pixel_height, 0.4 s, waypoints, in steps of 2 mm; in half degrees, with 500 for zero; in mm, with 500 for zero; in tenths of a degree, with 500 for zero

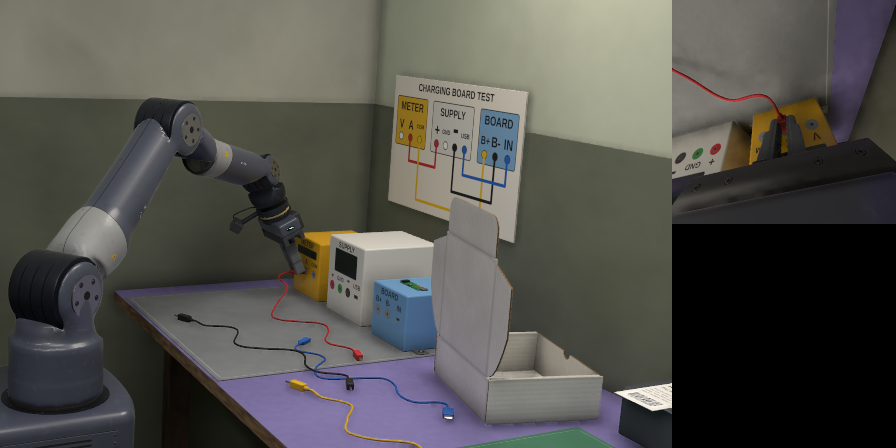R -55 502 2102, 38 90 20, -47 0 88, 11. Base. Camera 1369, 1 19 98, 100 -6 0

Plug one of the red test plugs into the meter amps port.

R300265434501500498489 B500500500
